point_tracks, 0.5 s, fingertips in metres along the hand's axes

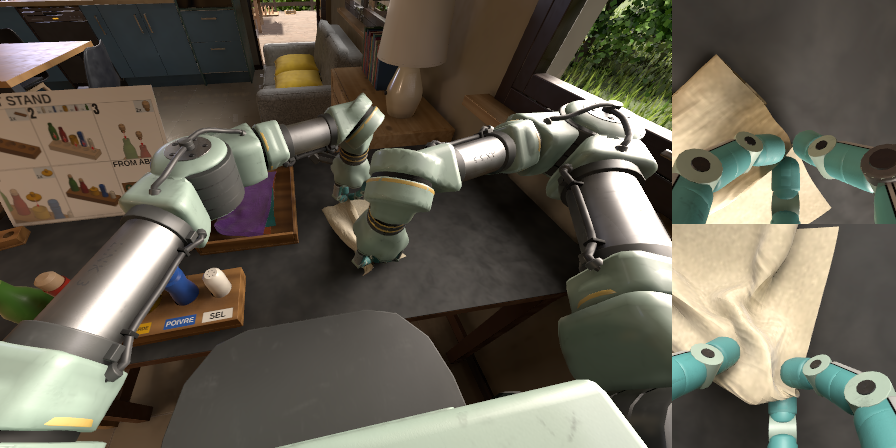R 72 67 502, -3 50 87, 17 86 -49, 21, tips 0 -39 147, 8 2 145, -8 3 146. L 30 -77 658, -4 47 88, -25 -86 44, 6, tips 0 15 147, 8 -4 146, -8 -3 146. Base. Head -10 48. Camera 479, 0 -66 -75
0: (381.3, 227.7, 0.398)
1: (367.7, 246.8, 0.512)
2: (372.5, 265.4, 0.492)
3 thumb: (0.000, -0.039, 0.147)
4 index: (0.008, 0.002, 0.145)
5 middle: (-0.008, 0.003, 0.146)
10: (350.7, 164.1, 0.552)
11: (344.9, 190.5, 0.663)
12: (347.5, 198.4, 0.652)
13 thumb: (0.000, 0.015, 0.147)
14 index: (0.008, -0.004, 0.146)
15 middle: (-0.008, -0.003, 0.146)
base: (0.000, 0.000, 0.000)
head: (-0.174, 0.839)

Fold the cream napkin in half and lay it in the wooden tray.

0: (381.3, 227.7, 0.398)
1: (368.6, 250.1, 0.509)
2: (371.6, 261.9, 0.496)
4 index: (0.004, 0.002, 0.144)
5 middle: (-0.004, 0.002, 0.144)
10: (351.0, 158.2, 0.538)
11: (345.7, 186.5, 0.650)
12: (347.6, 192.7, 0.641)
13 thumb: (0.000, 0.014, 0.147)
14 index: (0.003, -0.003, 0.144)
15 middle: (-0.005, -0.003, 0.145)
head: (-0.176, 0.839)
